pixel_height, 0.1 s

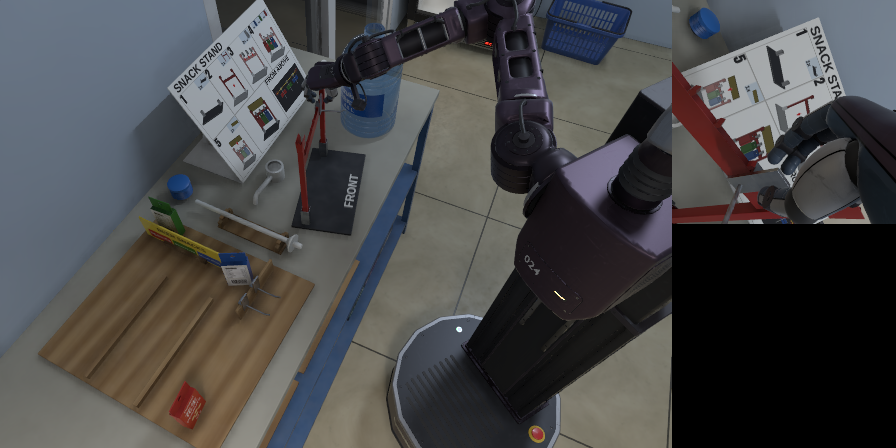R -34 719 851, -5 92 38, -98 -12 16, 18, tips 12 24 104, 20 55 105, 5 55 105, -9 35 51, -18 33 45. Base. Camera 962, 0 82 57, 100 0 0

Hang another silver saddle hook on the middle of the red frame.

R319097242500500500501t500500500i500501500m500501500r500499504l500500502 B500500500
